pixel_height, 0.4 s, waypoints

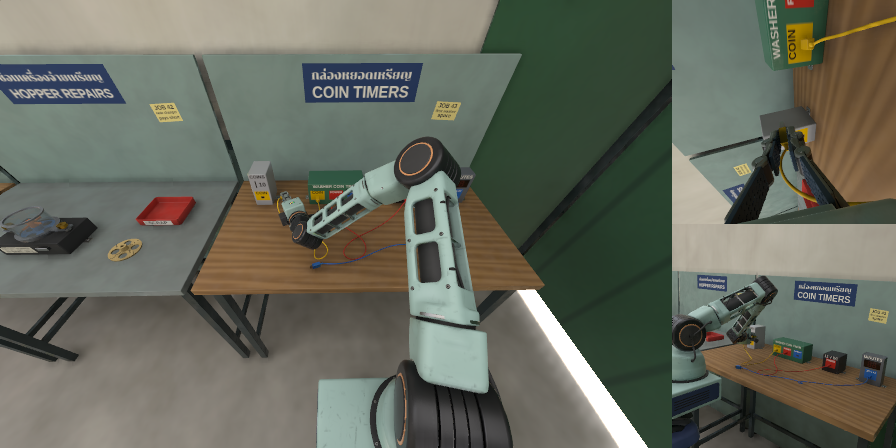R -190 525 672, -40 22 89, 16 97 -17, 13. Base. Camera 649, 0 70 71, 100 0 0

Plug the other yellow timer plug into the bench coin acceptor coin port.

R269196096507468522487 B500500500
